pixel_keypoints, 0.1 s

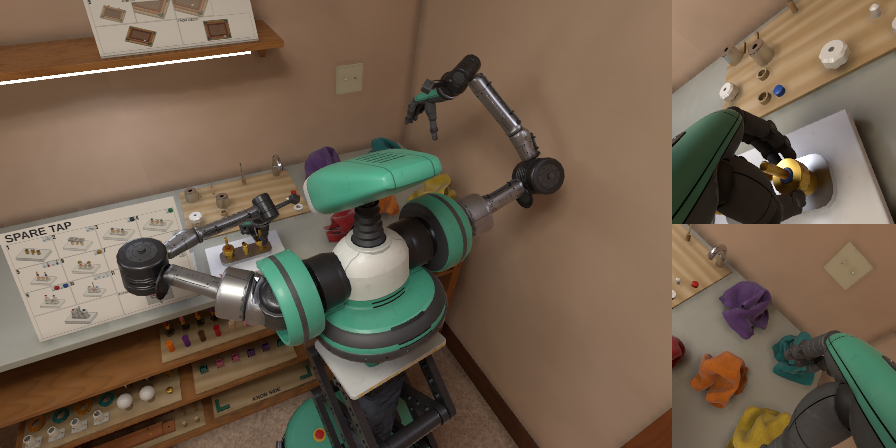R 250 -282 1138, 0 75 66, -51 -56 65, 96, tips 15 -12 123, 21 106 124, 4 106 125, -13 107 122, -28 104 102. L -239 45 1223, -1 76 65, 60 52 -60, 27, tips 16 -26 124, 24 -68 125, 6 -68 125, -10 -40 59, -21 -40 53. Base. Camera 920, 0 -75 -66

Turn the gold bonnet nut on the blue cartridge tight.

R590295500t500500500 L419475501425525503424515499t502471490i498515496m500514495r500499499l500499499 B500500500
